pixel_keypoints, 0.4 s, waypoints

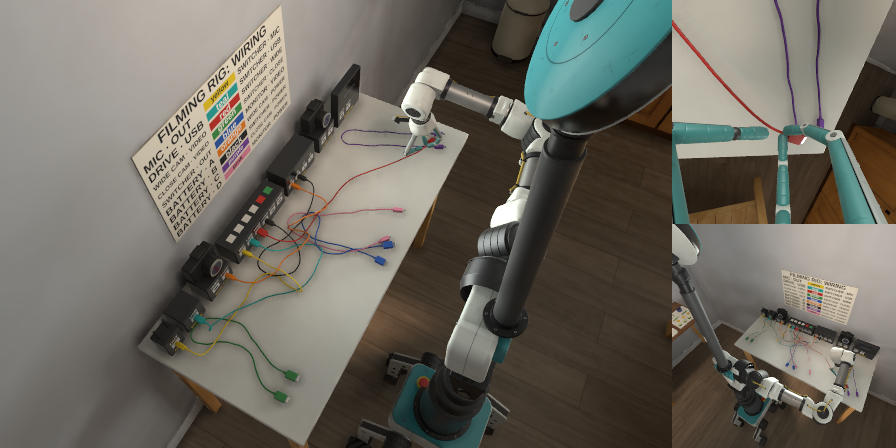R 306 -268 1707, 25 27 93, 66 -75 4, 15, tips 0 -29 167, 6 2 199, -6 1 199. Base. Camera 1367, 0 -53 -85

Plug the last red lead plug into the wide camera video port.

R602350496594380498591360502t500500500i476497491m523497491 B500500500
